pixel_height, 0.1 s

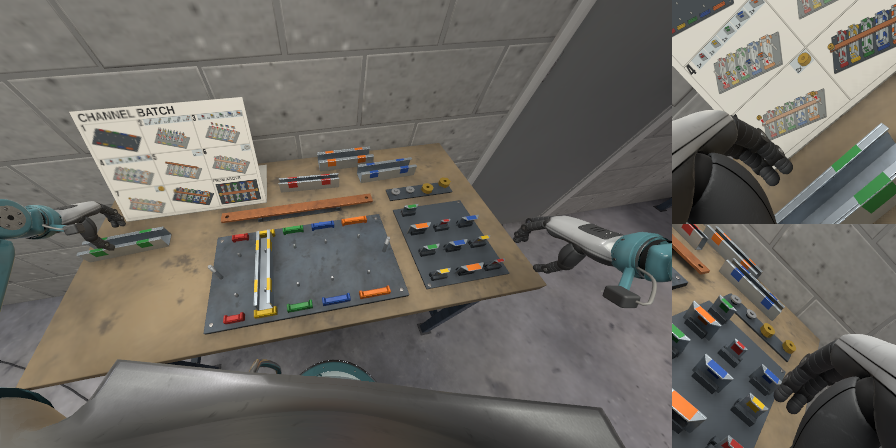R 406 412 227, -2 99 14, -19 -14 97, 50, tips 15 14 124, 21 79 125, 4 79 125. L -575 485 319, 0 100 0, 25 0 -97, 59, tips 15 -10 124, 21 -84 126, 4 -84 125. Base. Head 5 54. Camera 548, 0 81 59, 100 0 0

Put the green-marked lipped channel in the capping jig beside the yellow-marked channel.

R530251136500500500501t500500500i500500500m500500500 L115234057500500500495t500495500i500505500m500505500
